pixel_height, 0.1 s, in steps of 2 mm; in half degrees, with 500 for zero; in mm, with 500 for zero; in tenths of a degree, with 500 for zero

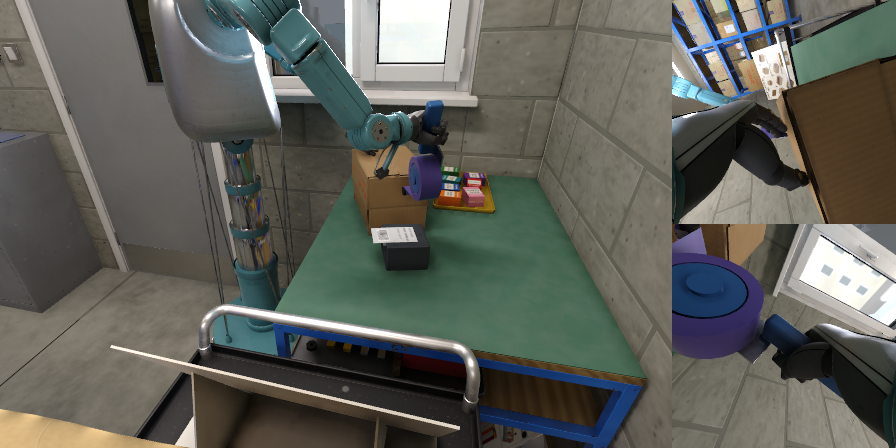R 256 239 805, 96 26 -5, 11 -25 96, 0, tips 34 70 102, 19 34 93, 7 35 67. L 127 383 1170, 77 46 -44, 46 7 88, 70, tips 15 -5 124, 21 -89 125, 4 -90 125. Base. Camera 1409, -1 49 87, 100 3 0

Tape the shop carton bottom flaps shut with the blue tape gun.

R453143579514503505500t495514488i499495495m499502491 L377148512500500501497t503498501i501501500 B500500500
